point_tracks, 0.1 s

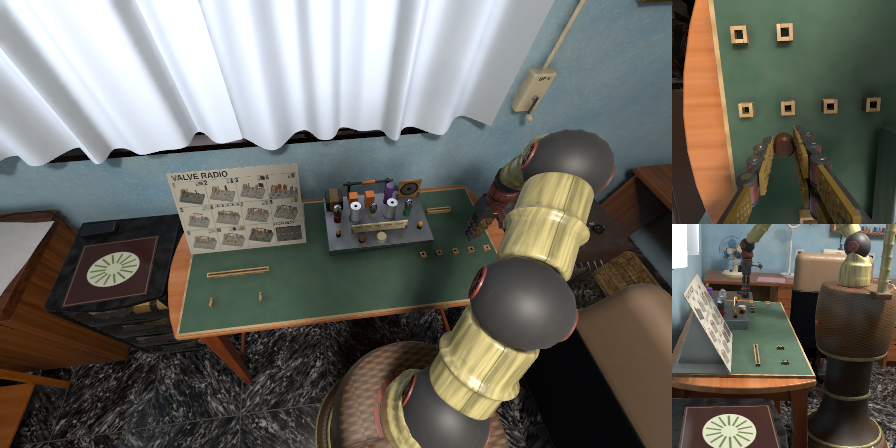R 496 31 1059, 0 57 82, -99 10 -6, 24. Base. Camera 960, 0 -57 -82
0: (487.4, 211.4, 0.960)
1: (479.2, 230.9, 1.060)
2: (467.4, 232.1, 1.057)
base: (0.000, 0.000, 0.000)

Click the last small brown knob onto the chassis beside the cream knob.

0: (475.5, 212.4, 0.939)
1: (467.1, 232.5, 1.038)
2: (457.2, 233.5, 1.036)
